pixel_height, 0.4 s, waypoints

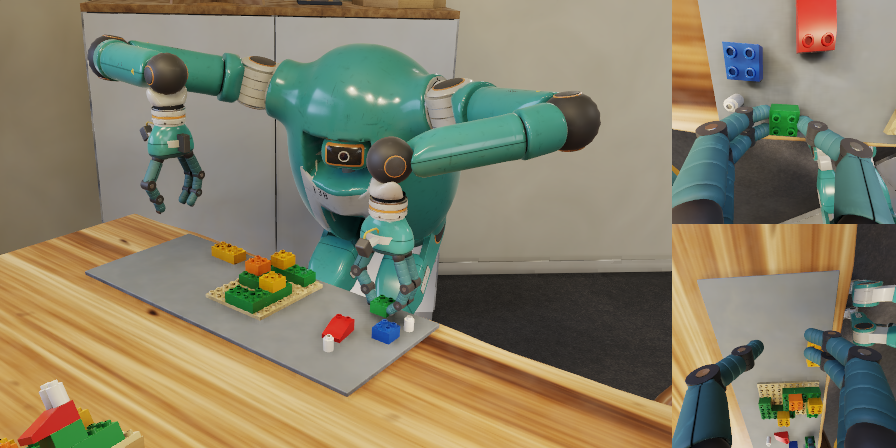R -291 429 1229, 0 100 0, 61 0 79, 45, tips 0 -31 145, 12 30 147, -12 30 146. L 91 516 1016, 1 100 0, -81 1 58, 26, tips 0 22 145, 12 -21 146, -12 -22 146. Base. Camera 552, 1 36 93, 100 -3 0

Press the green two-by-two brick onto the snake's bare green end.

R173200124500500500499t500500500i500500500m500500500 L360270085500501500486t500485495i500512496m500512496
